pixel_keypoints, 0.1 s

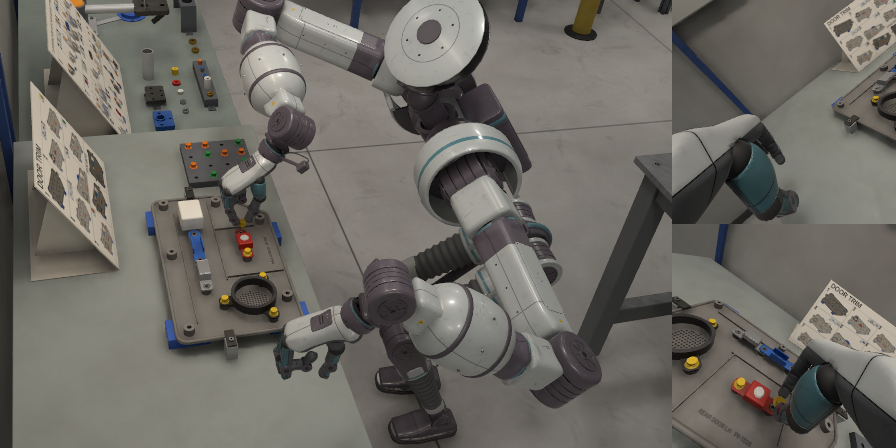R -223 -16 1941, -10 76 64, -94 14 -31, 2, tips 21 41 153, 24 71 155, 9 55 79. L -55 263 1485, -11 76 65, 99 1 16, 29, tips 22 -24 153, 22 -93 155, 9 -54 92. Base. Camera 1348, 10 -76 -64

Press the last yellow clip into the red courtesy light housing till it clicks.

R405430502408490502402491503t501507499i501493498m500500500 L475649500t500500500i500500499m500500500 B500500500
